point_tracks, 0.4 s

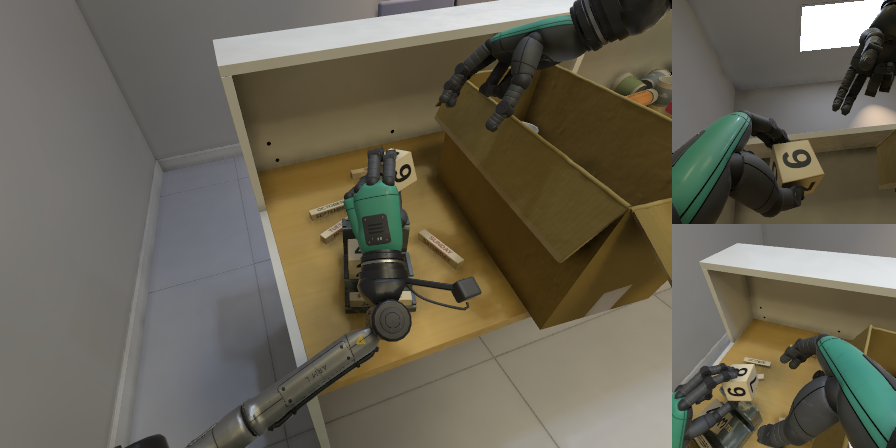R 188 -162 449, -50 76 41, -34 -61 71, 80, tips 15 -1 124, 23 94 125, 7 94 125, -10 40 66, -21 39 60. L 86 -77 506, 22 -60 77, 34 78 52, 45, tips 15 -16 124, 24 -76 126, 7 -76 126, -10 -42 56, -22 -41 51. Base. Head 16 31. Camera 481, -6 -73 -68
0: (534.8, 18.3, 0.400)
1: (495.0, 120.3, 0.414)
2: (448.6, 94.9, 0.485)
3: (0.015, -0.001, 0.124)
4: (0.023, 0.094, 0.125)
5: (0.007, 0.094, 0.125)
6: (-0.010, 0.040, 0.066)
7: (-0.021, 0.039, 0.060)
10: (381.9, 219.6, 0.414)
11: (394.9, 191.2, 0.523)
12: (384.7, 155.5, 0.489)
13: (0.015, -0.016, 0.124)
14: (0.024, -0.076, 0.126)
15: (0.007, -0.076, 0.126)
16: (-0.010, -0.042, 0.056)
17: (-0.022, -0.041, 0.051)
base: (0.000, 0.000, 0.000)
head: (0.274, 0.549)

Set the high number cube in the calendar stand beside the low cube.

0: (508.8, 40.3, 0.427)
1: (468.6, 132.7, 0.437)
2: (431.5, 109.0, 0.512)
6: (-0.010, 0.041, 0.066)
10: (415.3, 225.6, 0.401)
11: (423.8, 179.6, 0.495)
12: (412.8, 154.1, 0.466)
13: (0.016, -0.037, 0.120)
14: (0.023, -0.067, 0.124)
15: (0.006, -0.066, 0.123)
base: (0.000, 0.000, -0.001)
